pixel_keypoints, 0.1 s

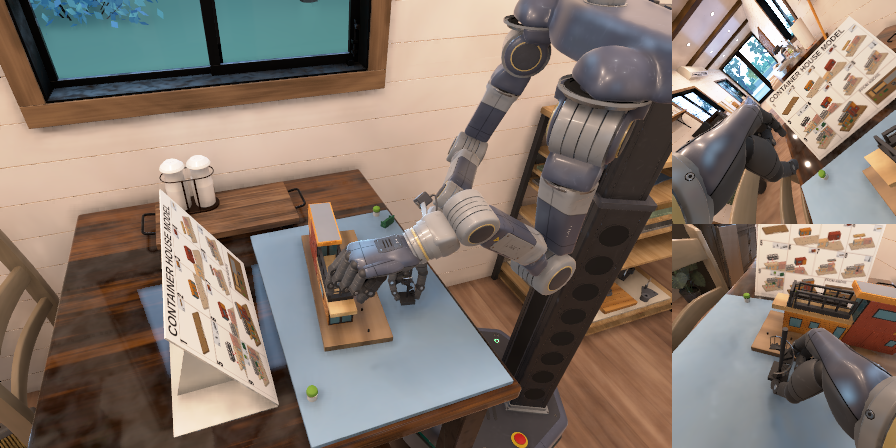R 158 158 990, 3 99 13, -99 4 -11, 17, tips 15 24 124, 15 67 126, 7 45 65, -10 42 57, -22 41 52. L 18 115 744, -41 79 45, 90 27 34, 27, tips 15 -18 124, 15 -75 125, 6 -44 74, -10 -40 66, -22 -39 59. Base. Camera 787, 1 -80 -61

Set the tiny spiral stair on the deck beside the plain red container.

R566515503569592501560592504t501506499i501493498m500500500r500500500l500500500 L542518500t499500500i501499500m500501500r500500500l500500500 B500500500
